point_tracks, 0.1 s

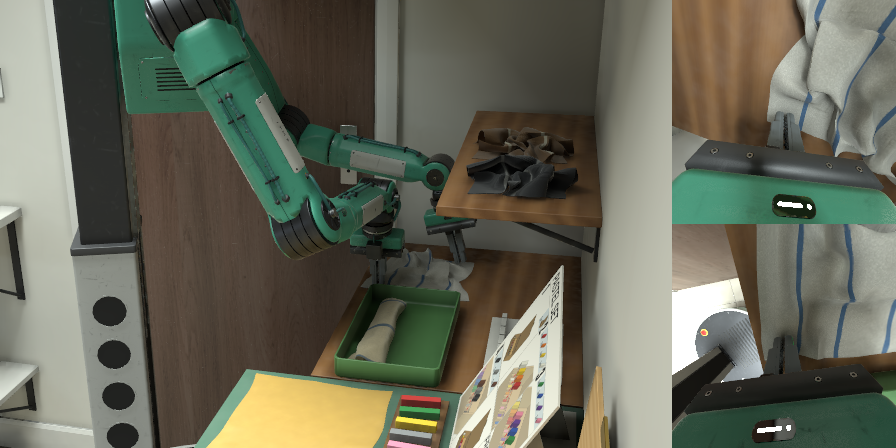R 93 120 1978, 5 86 50, 97 8 -23, 4. L 286 76 2082, 27 92 28, -93 18 31, 3. Base. Camera 1629, -1 -94 -35
0: (376.2, 230.7, 1.918)
1: (372.2, 277.3, 1.981)
2: (383.0, 278.3, 1.975)
10: (447.0, 207.6, 2.048)
11: (454.1, 256.7, 2.085)
12: (464.0, 255.0, 2.078)
base: (0.000, 0.000, 0.000)

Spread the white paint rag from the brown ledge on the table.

0: (376.4, 232.5, 1.919)
1: (371.7, 278.9, 1.982)
2: (383.8, 280.0, 1.976)
10: (447.1, 209.4, 2.049)
11: (453.5, 258.6, 2.087)
12: (464.9, 256.7, 2.078)
